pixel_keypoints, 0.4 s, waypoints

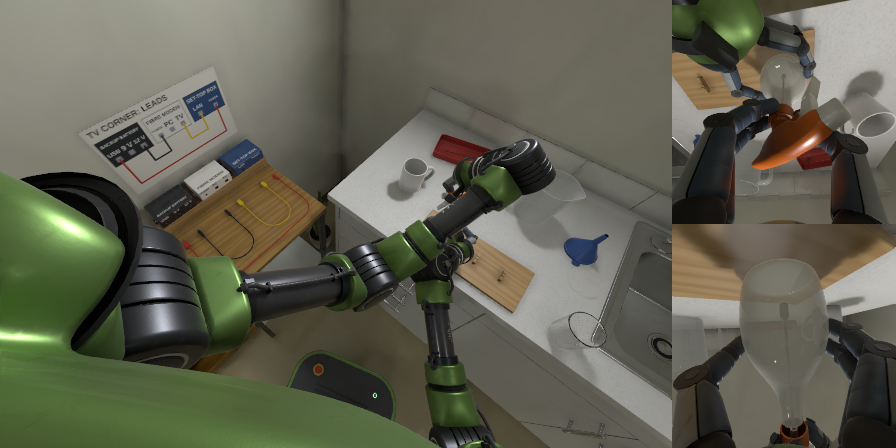R 324 8 807, 20 -46 86, -97 -20 12, 80, tips 0 -48 145, 12 50 147, -12 48 147. L 316 -50 717, 12 44 89, -58 -70 43, 17, tips 0 17 144, 12 -14 145, -12 -20 146. Base. Camera 773, 0 -52 -85

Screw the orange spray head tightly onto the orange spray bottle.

R617535500624507501596498499t500519498i500482499m500484499 L633436519615471512622479522t500476489i500514494m500528487 B500500500
